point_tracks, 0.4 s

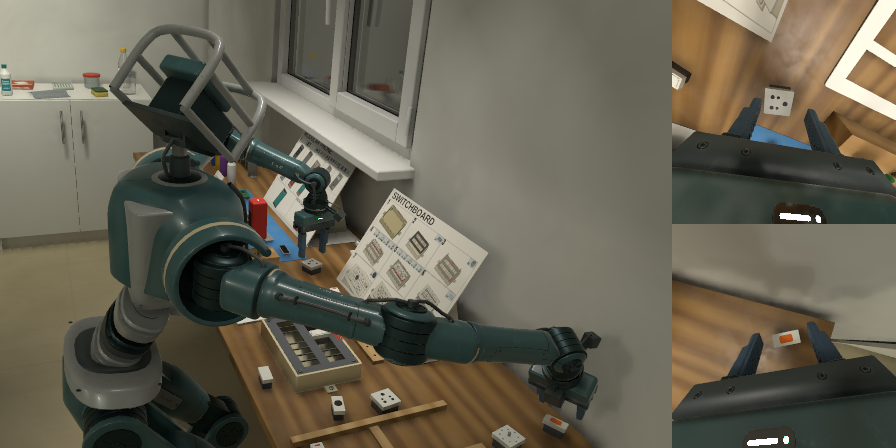R 437 348 1201, 25 65 72, 78 30 -55, 62. L -67 75 1744, -8 92 38, -78 18 -60, 61. Base. Camera 814, 9 -92 -38
0: (561.5, 373.3, 1.115)
1: (540.3, 393.5, 1.223)
2: (582.2, 412.9, 1.178)
10: (314.2, 210.1, 1.699)
11: (299.5, 252.8, 1.720)
12: (322.5, 247.0, 1.769)
base: (0.000, 0.000, 0.000)

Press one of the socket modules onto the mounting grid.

0: (561.6, 373.4, 1.115)
1: (540.4, 393.5, 1.223)
2: (582.2, 413.0, 1.178)
10: (314.3, 209.4, 1.703)
11: (300.3, 252.4, 1.722)
12: (322.0, 245.8, 1.775)
